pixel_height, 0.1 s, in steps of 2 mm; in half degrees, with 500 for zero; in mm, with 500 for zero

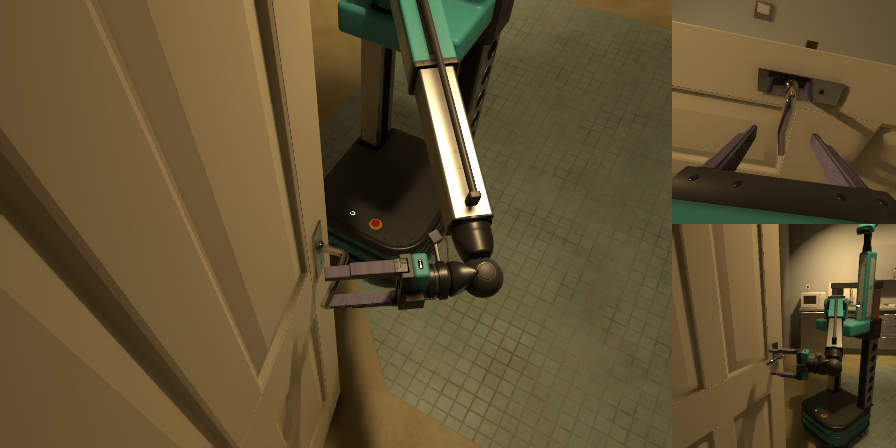R -33 838 461, -100 1 -6, 1 100 3, 98. Camera 1855, -3 81 58, 100 3 0

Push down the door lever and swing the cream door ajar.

R354287509500492500530
